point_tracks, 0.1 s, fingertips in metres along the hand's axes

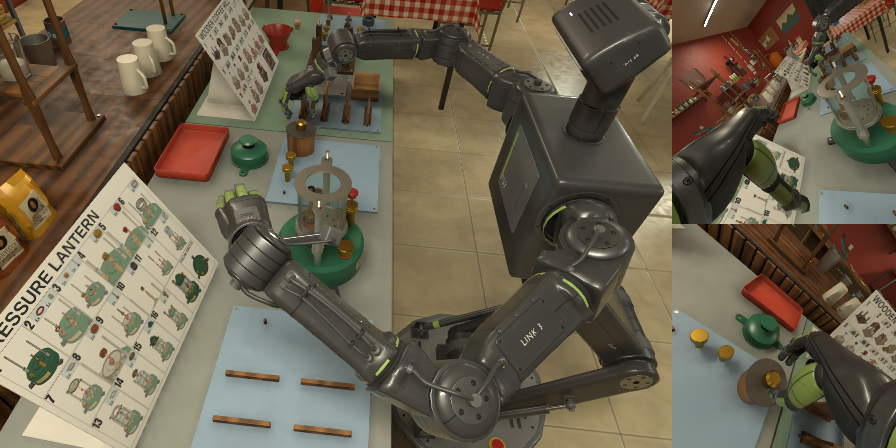R -100 -308 1272, -6 71 70, -99 -10 2, 45, tips 15 17 124, 24 77 126, 6 77 125, -10 40 66, -22 39 60. L -135 21 767, -15 40 91, 26 90 -35, 96, tips 15 24 116, 21 -118 117, 4 -118 118, -12 -119 114, -28 -114 95. Base. Camera 808, 5 -71 -71
0: (299.1, 72.3, 1.188)
1: (310.7, 113.8, 1.272)
2: (287.5, 111.7, 1.273)
3 thumb: (0.015, 0.017, 0.124)
4 index: (0.024, 0.077, 0.126)
5 middle: (0.006, 0.077, 0.125)
6 ring: (-0.010, 0.040, 0.066)
7 little: (-0.022, 0.039, 0.060)
10: (253.4, 204.7, 0.658)
11: (261.8, 267.7, 0.747)
12: (247.8, 205.0, 0.787)
13 thumb: (0.015, 0.024, 0.116)
14 index: (0.021, -0.118, 0.117)
15 middle: (0.004, -0.118, 0.118)
16 ring: (-0.012, -0.119, 0.114)
17 little: (-0.028, -0.114, 0.095)
base: (0.000, 0.000, 0.000)

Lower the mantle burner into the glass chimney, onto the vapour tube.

0: (299.8, 78.6, 1.200)
1: (311.3, 119.2, 1.284)
2: (288.4, 117.0, 1.286)
3 thumb: (0.015, 0.017, 0.125)
5 middle: (0.006, 0.077, 0.126)
7 little: (-0.021, 0.039, 0.060)
10: (253.3, 204.8, 0.658)
11: (261.7, 267.7, 0.747)
12: (247.7, 205.1, 0.787)
13 thumb: (0.016, 0.024, 0.116)
14 index: (0.021, -0.118, 0.116)
17 little: (-0.028, -0.116, 0.093)
